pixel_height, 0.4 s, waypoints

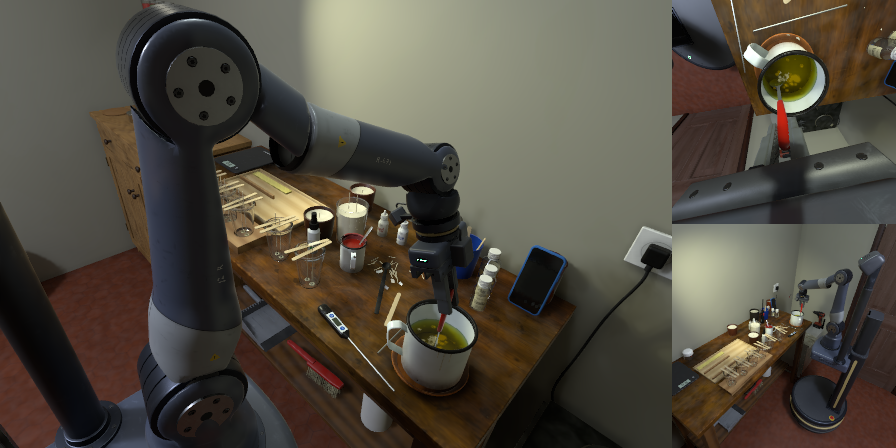R 199 426 446, 27 94 -21, 61 0 79, 15. Base. Camera 618, 2 54 84, 100 -4 0

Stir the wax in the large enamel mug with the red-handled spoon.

R456280192499500500493 B500500500
